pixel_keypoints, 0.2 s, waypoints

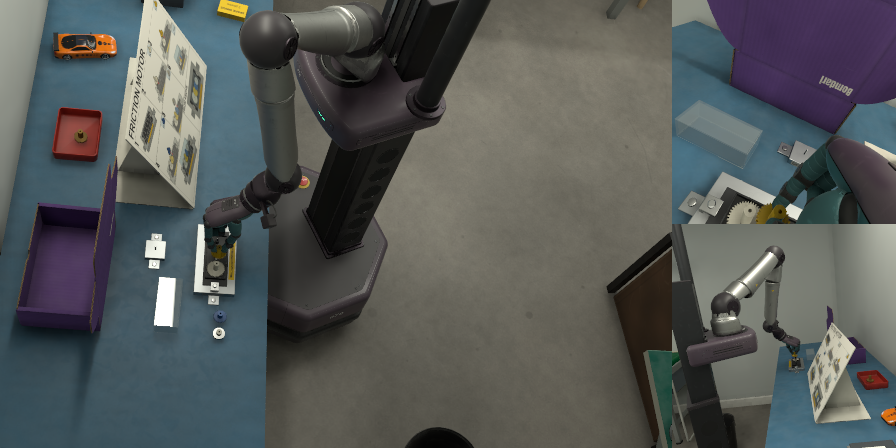R -256 51 1828, -18 72 67, -98 -8 -19, 1, tips 15 35 124, 16 56 126, 7 45 63, -10 42 56, -22 42 51. Base. Camera 1730, 20 -47 -86

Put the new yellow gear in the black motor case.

R388475502386535501380535502t501510497i502489496r500500500l500500500 B500500500
